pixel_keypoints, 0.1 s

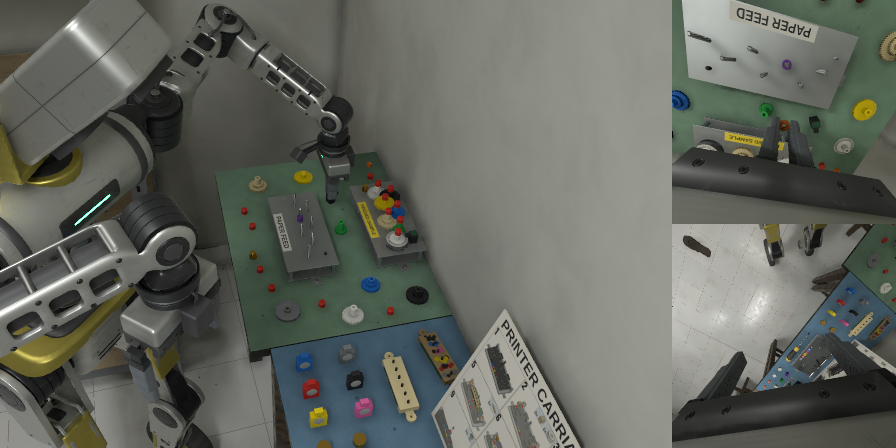R -185 155 815, -5 71 70, 47 -61 64, 110. L -11 -75 1537, -5 71 71, -25 -69 68, 13. Base. Camera 1129, 5 -71 -70

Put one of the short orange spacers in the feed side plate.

R334595500 L484400480481456480484469483 B500500500
